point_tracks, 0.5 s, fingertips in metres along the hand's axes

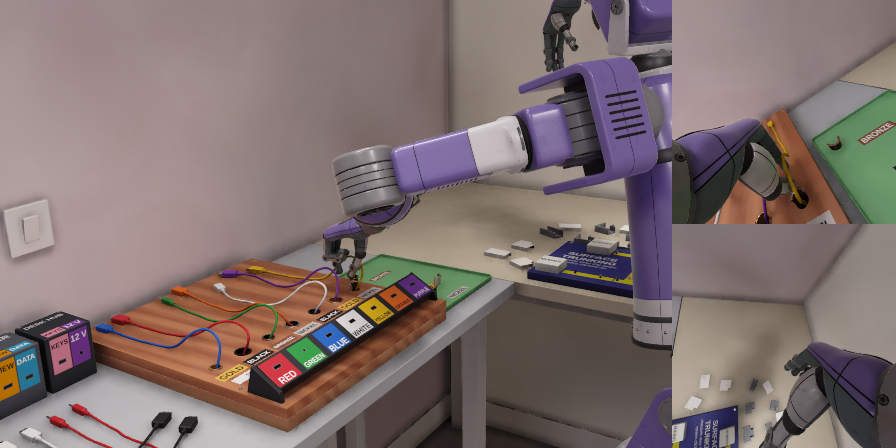R 528 -391 1909, 14 97 -19, -19 21 96, 96, tips 15 -12 123, 21 106 124, 4 106 125, -13 107 122. L 18 93 1639, -5 91 40, 80 28 -52, 4, tips 15 -33 125, 15 -61 125, 6 -44 74, -10 -40 66. Base. Camera 645, -5 -96 -29
0: (551.5, 8.5, 1.932)
1: (572.7, 45.4, 1.853)
2: (550.0, 65.8, 1.964)
3 thumb: (0.015, -0.012, 0.123)
4 index: (0.021, 0.106, 0.124)
5 middle: (0.004, 0.106, 0.125)
6 ring: (-0.013, 0.107, 0.122)
10: (347.6, 214.3, 1.591)
11: (348.9, 271.0, 1.633)
12: (339.2, 267.3, 1.645)
13 thumb: (0.015, -0.033, 0.125)
14 index: (0.015, -0.061, 0.125)
15 middle: (0.006, -0.044, 0.074)
16 ring: (-0.010, -0.040, 0.066)
base: (0.000, 0.000, 0.000)

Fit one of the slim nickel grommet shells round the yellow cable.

0: (551.5, 8.6, 1.932)
1: (572.8, 45.4, 1.853)
2: (550.0, 65.8, 1.964)
10: (349.8, 212.7, 1.597)
11: (351.2, 269.9, 1.635)
12: (341.2, 269.0, 1.637)
13 thumb: (0.015, -0.039, 0.123)
14 index: (0.016, -0.056, 0.124)
15 middle: (0.006, -0.044, 0.073)
16 ring: (-0.010, -0.041, 0.064)
